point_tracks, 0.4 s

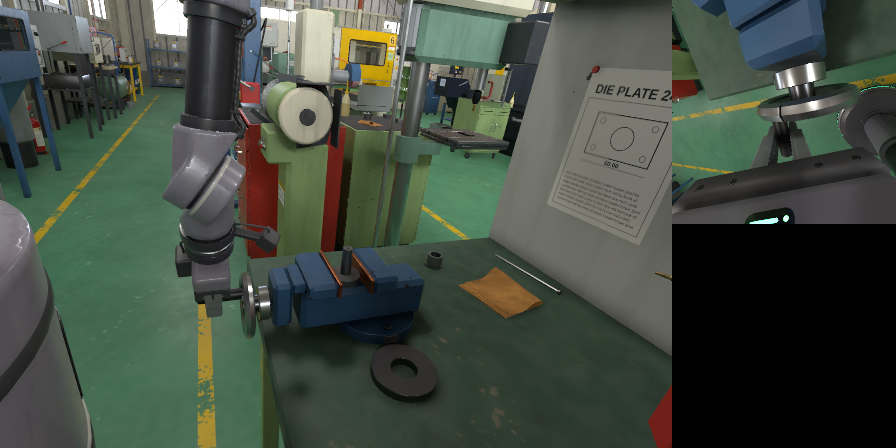R -203 130 598, -20 68 70, 27 73 -63, 19. Camera 424, 9 -91 -41
0: (209.5, 256.8, 0.514)
1: (212.2, 291.3, 0.610)
2: (213.5, 311.9, 0.585)

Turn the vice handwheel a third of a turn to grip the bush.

0: (211.1, 274.7, 0.519)
1: (214.0, 312.3, 0.608)
2: (214.5, 322.9, 0.595)
